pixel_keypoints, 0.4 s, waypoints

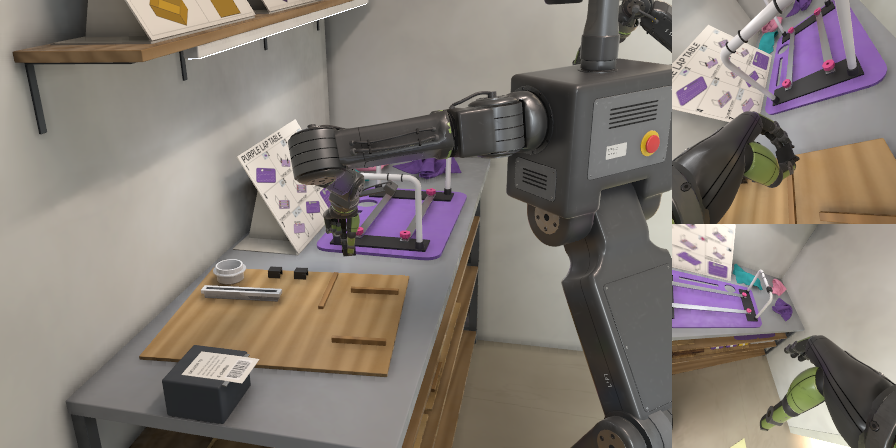R 637 -355 1730, 5 93 36, -46 -30 84, 96, tips 15 -12 123, 21 106 124, 4 106 125, -13 107 122, -28 104 102. L 32 55 1655, 5 93 36, 13 35 -93, 20, tips 15 -31 124, 23 -65 125, 7 -65 124, -10 -41 57, -21 -41 52. Base. Camera 742, -5 -93 -36

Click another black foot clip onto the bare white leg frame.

R756213501t500500500i500500500r500500500 L525404506528479510527473501t505463482i498521492m499518492r500497498l500499499
